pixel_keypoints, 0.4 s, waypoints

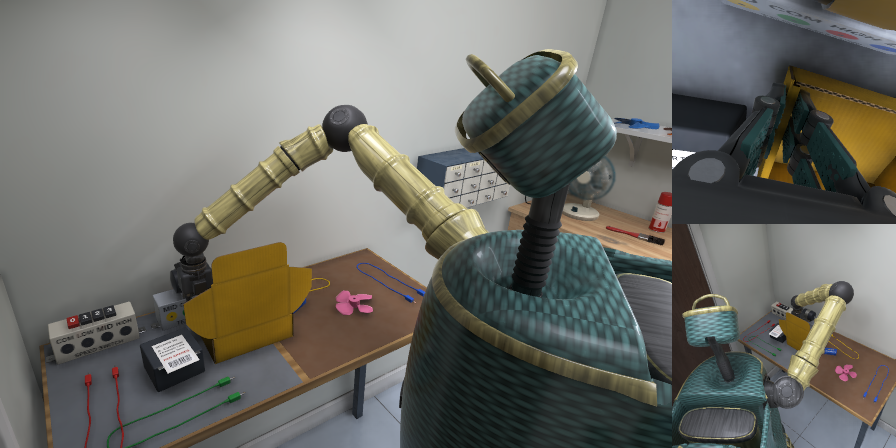R -377 249 1210, -4 91 42, 85 -19 49, 10. Base. Camera 820, 3 -91 -42

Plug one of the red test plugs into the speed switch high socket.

R370591467371650468378645468 B500500500
